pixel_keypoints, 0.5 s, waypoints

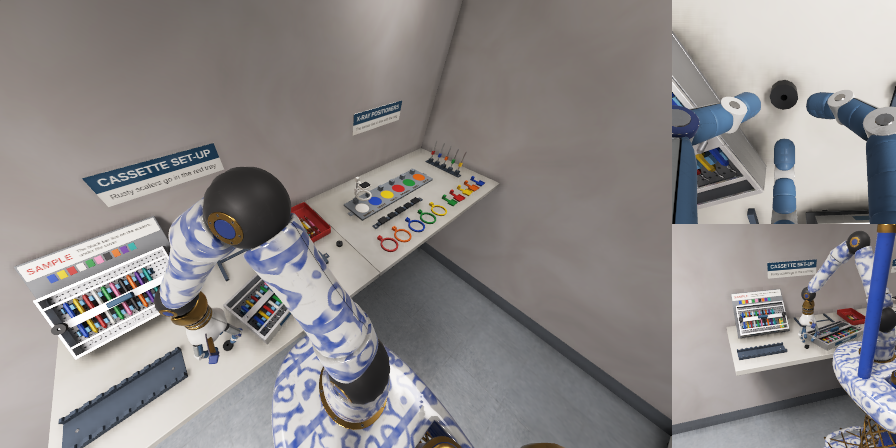R -318 323 625, 0 71 71, -100 5 -5, 40, tips 0 -28 146, 24 14 146, -24 14 146. Base. Camera 733, 0 -71 -71

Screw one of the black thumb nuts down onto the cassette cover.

R376654559403677551380679551t500500500i500500500m500500500 B500500500
